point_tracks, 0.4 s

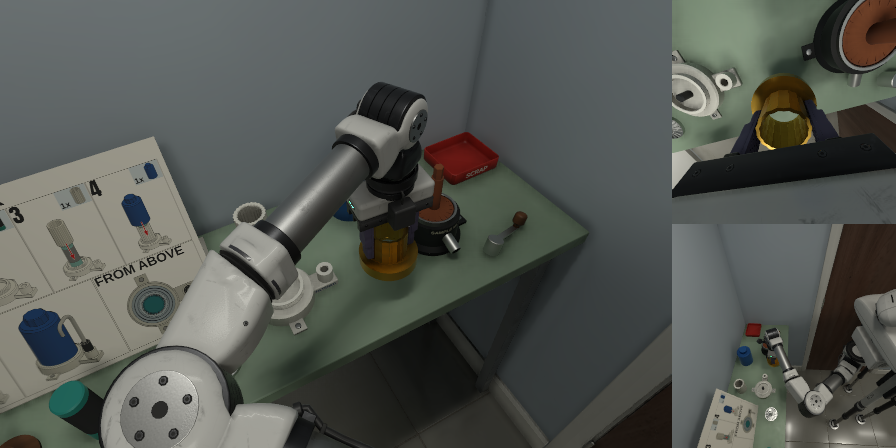R 80 28 642, 7 67 74, 92 -32 20, 57. Camera 601, -7 -68 -73
0: (389.1, 183.0, 0.554)
1: (364.6, 249.5, 0.635)
2: (409.7, 232.8, 0.650)

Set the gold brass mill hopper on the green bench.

0: (388.2, 215.9, 0.598)
1: (368.0, 272.8, 0.680)
2: (405.0, 259.3, 0.693)
